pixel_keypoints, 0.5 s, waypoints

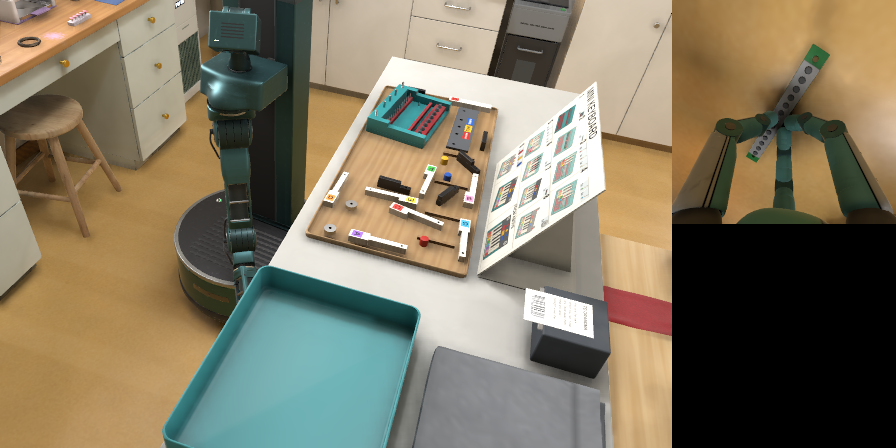R -173 509 1780, 10 83 55, -81 -26 53, 8, tips 0 -17 153, 8 5 150, -8 5 149. Base. Camera 1575, 7 -75 -65

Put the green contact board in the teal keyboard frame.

R438698498447739500442735497t500514493i492496496m506496497 B500500500
